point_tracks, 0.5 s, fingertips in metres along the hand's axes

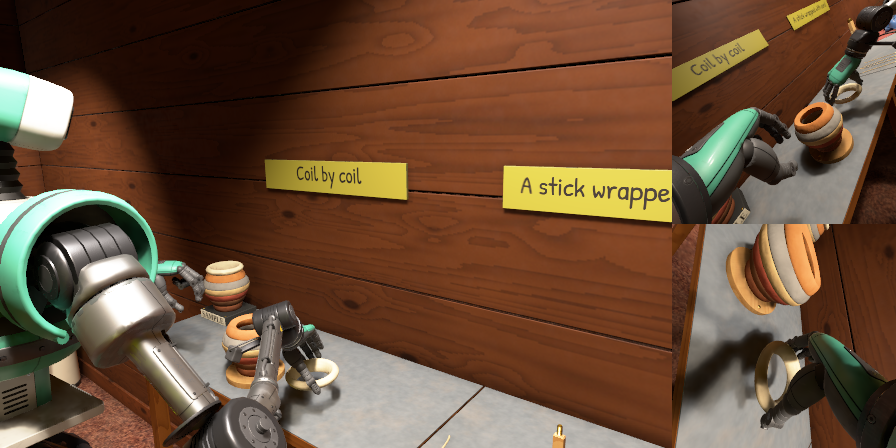R -53 317 1045, 48 83 29, -20 -22 95, 96, tips 14 -18 120, 22 108 123, 4 106 125, -12 100 122, -28 98 105. L -356 186 1188, 52 84 16, -85 53 -3, 36, tips 15 -21 124, 24 -72 126, 7 -72 125, -10 -41 65, -21 -39 59. Base. Camera 584, -4 -98 -20
0: (281.6, 329.1, 1.010)
1: (314.7, 387.1, 0.990)
2: (306.1, 359.1, 1.101)
3 thumb: (0.014, -0.018, 0.120)
4 index: (0.022, 0.108, 0.123)
5 middle: (0.004, 0.106, 0.125)
6 ring: (-0.012, 0.100, 0.122)
7 little: (-0.028, 0.098, 0.105)
10: (159.0, 258.9, 1.168)
11: (177.8, 306.2, 1.187)
12: (197.4, 294.0, 1.188)
13 thumb: (0.015, -0.021, 0.124)
14 index: (0.024, -0.072, 0.126)
15 middle: (0.007, -0.072, 0.125)
16 ring: (-0.010, -0.041, 0.065)
17 little: (-0.021, -0.039, 0.059)
base: (0.000, 0.000, 0.000)

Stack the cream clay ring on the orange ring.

0: (258.8, 282.0, 1.032)
1: (289.9, 337.9, 1.018)
2: (281.1, 315.6, 1.125)
3 thumb: (0.014, -0.003, 0.123)
4 index: (0.020, 0.094, 0.127)
5 middle: (0.004, 0.099, 0.127)
6 ring: (-0.013, 0.100, 0.122)
7 little: (-0.028, 0.100, 0.105)
10: (158.9, 258.9, 1.168)
11: (177.7, 306.2, 1.187)
12: (197.4, 294.0, 1.188)
16 ring: (-0.010, -0.041, 0.066)
